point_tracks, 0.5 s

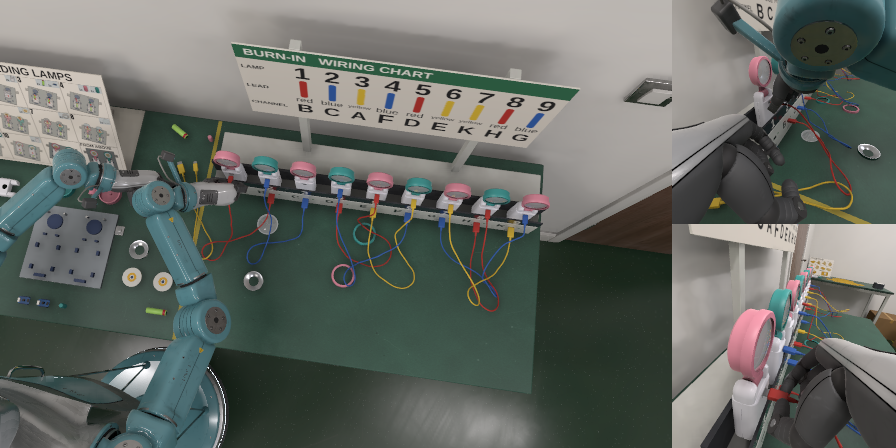R -251 -99 1285, 13 -30 95, 97 23 -6, 0, tips 16 35 106, 19 56 109, 6 45 63. L -408 -36 1271, 35 68 64, -82 55 -14, 12, tips 17 -28 106, 17 -66 108, 6 -44 74. Base. Camera 1357, 1 -24 -97
0: (213.7, 194.0, 1.171)
1: (226.7, 180.9, 1.286)
2: (234.7, 182.8, 1.285)
3: (0.016, 0.035, 0.106)
4: (0.019, 0.056, 0.109)
5: (0.006, 0.045, 0.063)
10: (133.6, 170.3, 1.194)
11: (157.6, 211.6, 1.269)
12: (169.1, 204.2, 1.274)
13: (0.017, -0.028, 0.106)
14: (0.017, -0.066, 0.108)
15: (0.006, -0.044, 0.074)
base: (0.000, 0.000, 0.000)

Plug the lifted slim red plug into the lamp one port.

0: (215.0, 190.6, 1.172)
1: (226.9, 178.2, 1.286)
2: (234.9, 180.3, 1.286)
3: (0.020, 0.055, 0.094)
4: (0.023, 0.037, 0.094)
10: (133.7, 170.1, 1.195)
11: (157.8, 211.3, 1.270)
12: (169.2, 204.1, 1.274)
